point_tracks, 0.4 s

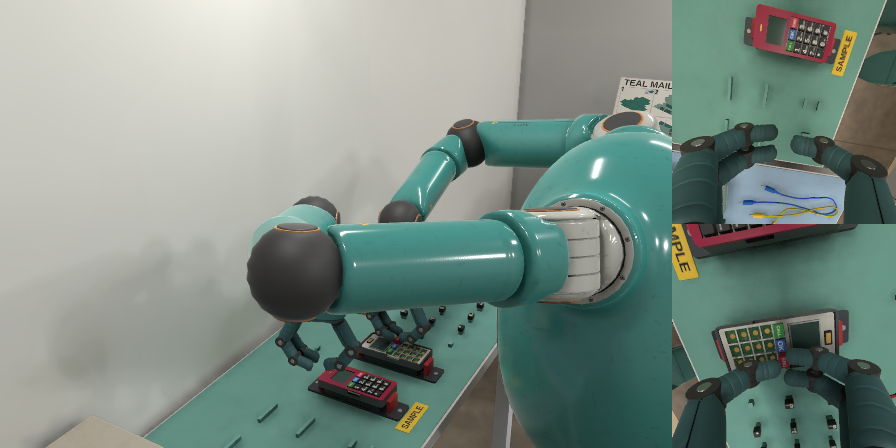R 115 212 1327, 2 93 37, -80 -21 56, 3, tips 0 -11 129, 12 10 131, -12 7 130. L -24 214 1078, 3 92 38, 92 12 -36, 12, tips 0 15 130, 12 -14 130, -12 -14 130. Base. Camera 1555, -2 -92 -39
0: (398.3, 279.8, 1.282)
1: (402.7, 340.4, 1.321)
2: (392.3, 336.6, 1.334)
3: (0.000, -0.011, 0.129)
4: (0.012, 0.010, 0.131)
5: (-0.012, 0.007, 0.130)
10: (316.0, 295.1, 1.032)
11: (329.0, 368.3, 1.073)
12: (309.4, 364.2, 1.084)
13: (0.000, 0.015, 0.130)
14: (0.012, -0.014, 0.130)
15: (-0.012, -0.014, 0.130)
base: (0.000, 0.000, 0.000)

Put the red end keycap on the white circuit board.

0: (398.5, 280.7, 1.283)
1: (402.3, 341.0, 1.322)
2: (393.1, 337.7, 1.333)
3: (0.000, -0.010, 0.129)
4: (0.012, 0.008, 0.130)
5: (-0.012, 0.008, 0.130)
10: (315.9, 295.1, 1.032)
11: (328.8, 368.3, 1.073)
12: (309.6, 364.2, 1.084)
13: (0.000, 0.016, 0.130)
